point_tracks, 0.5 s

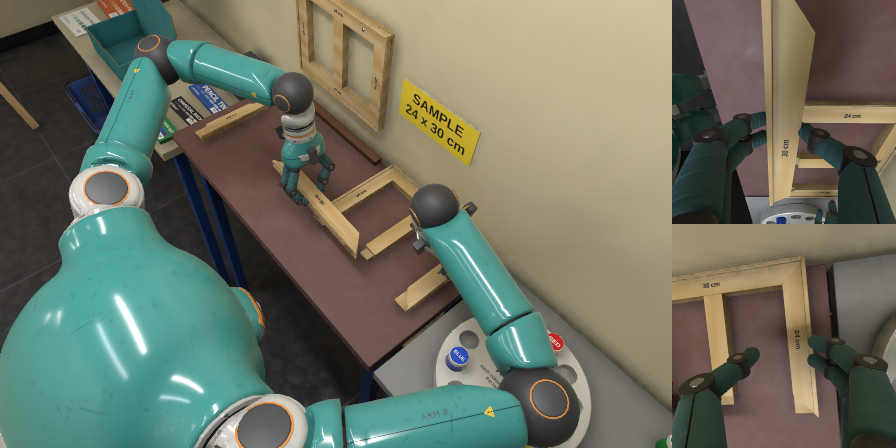R 197 58 939, 21 36 91, 58 70 -41, 53, tips 0 -36 145, 12 34 146, -12 34 146. L -52 -68 1005, 9 67 73, 81 -48 34, 29, tips 0 23 144, 12 -23 146, -12 -23 146. Base. Camera 863, 0 -59 -81
0: (434.8, 232.0, 0.830)
1: (423.9, 239.5, 0.954)
2: (448.7, 266.6, 0.924)
3: (0.000, -0.036, 0.145)
4: (0.012, 0.034, 0.146)
5: (-0.012, 0.034, 0.146)
10: (301.6, 144.8, 0.917)
11: (319.7, 184.9, 1.013)
12: (300.2, 195.8, 0.996)
13: (0.000, 0.023, 0.144)
14: (0.012, -0.023, 0.146)
15: (-0.012, -0.023, 0.146)
base: (0.000, 0.000, 0.000)

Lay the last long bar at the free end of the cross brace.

0: (419.7, 237.4, 0.826)
1: (413.9, 234.7, 0.951)
2: (436.7, 264.0, 0.927)
10: (328.4, 196.2, 0.878)
11: (341.5, 235.0, 0.972)
12: (328.0, 243.8, 0.959)
13: (0.000, -0.008, 0.129)
14: (0.012, 0.004, 0.135)
15: (-0.012, 0.005, 0.135)
